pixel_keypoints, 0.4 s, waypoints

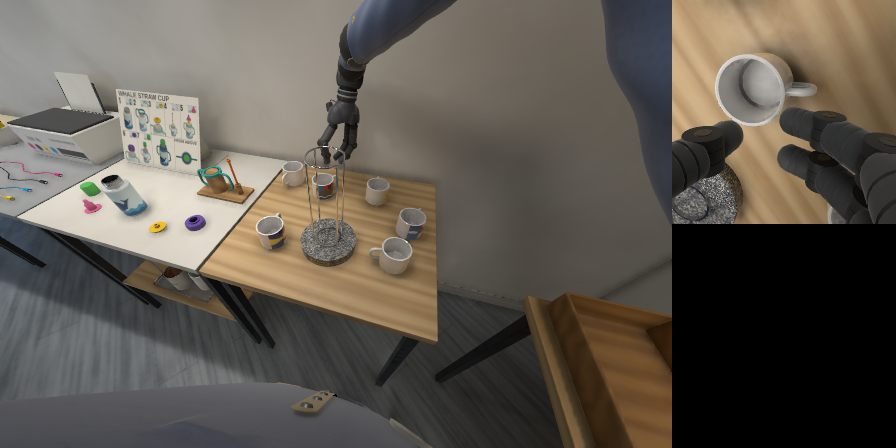R 5 -233 779, -15 77 62, 80 -28 53, 26, tips 0 -42 176, 15 6 176, -15 6 176. Camera 1330, 0 -69 -72

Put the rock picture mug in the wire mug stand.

R502370573493420569500418562t500500500i500500500m500500500
